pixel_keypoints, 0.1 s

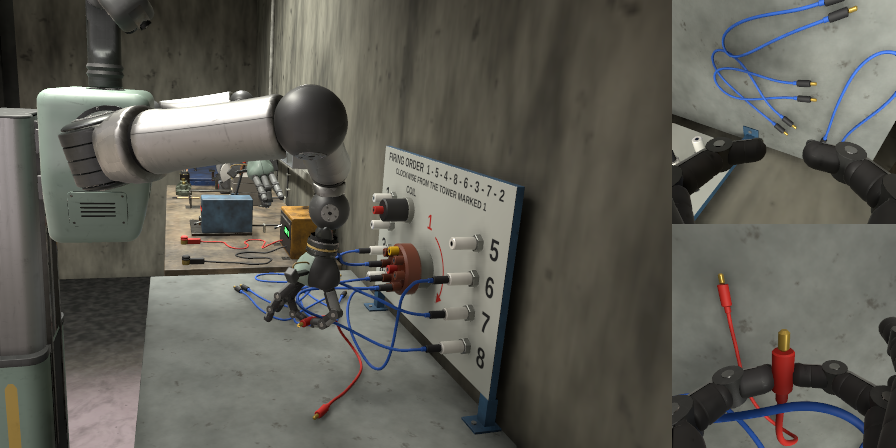R -55 197 1107, -19 96 21, -86 -26 44, 8, tips 0 -15 128, 23 77 145, 0 11 130, -23 88 140. L -197 -50 1656, 23 97 -5, -26 11 96, 24, tips 0 22 129, 23 -102 129, 0 -20 130, -23 -101 131. Base. Camera 602, 6 -97 -23

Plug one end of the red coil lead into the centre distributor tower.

R478520488473608499464605491t500516489i500500500m500474480r500493504 L423414500431475498433472503t500500500i500500500m500500500r500497497 B500500500
